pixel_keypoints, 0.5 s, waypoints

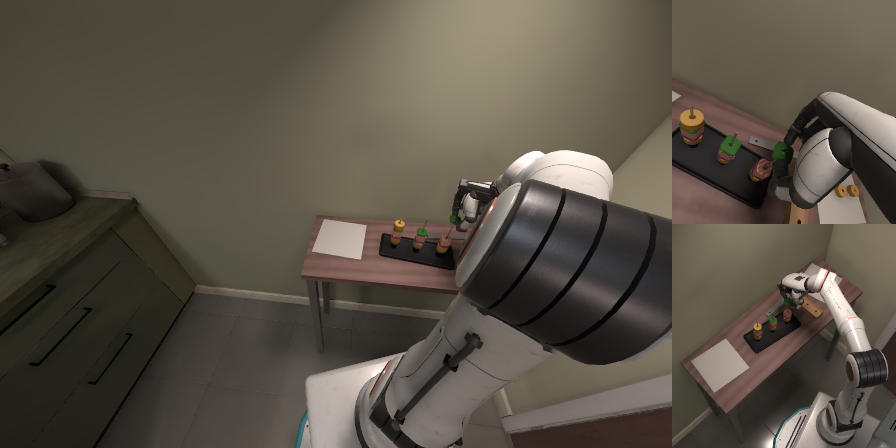R 394 -7 739, -9 71 70, 23 -67 71, 14, tips 25 43 154, 24 92 155, 9 64 89, -14 60 80, -31 60 72. Base. Camera 683, 0 -73 -69

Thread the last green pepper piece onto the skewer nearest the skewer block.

R634458516616503520616498506t500504499i500496499m500500500r500500500l501499500
